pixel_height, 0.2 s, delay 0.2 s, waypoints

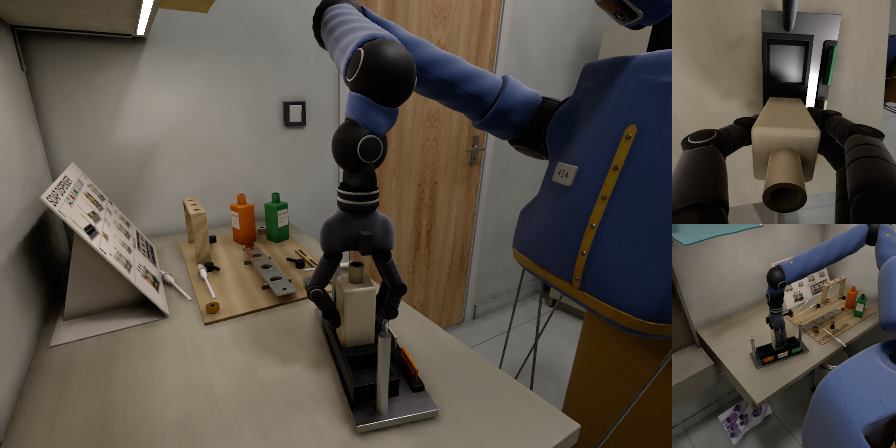R 30 317 500, -1 100 0, 98 1 22, 46, tips 0 -34 176, 15 34 178, -15 35 178. Base. Camera 401, 0 31 95, 100 0 0

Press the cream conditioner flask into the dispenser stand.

R354319074500499499485t500527491i500477493m500477493 B500500499
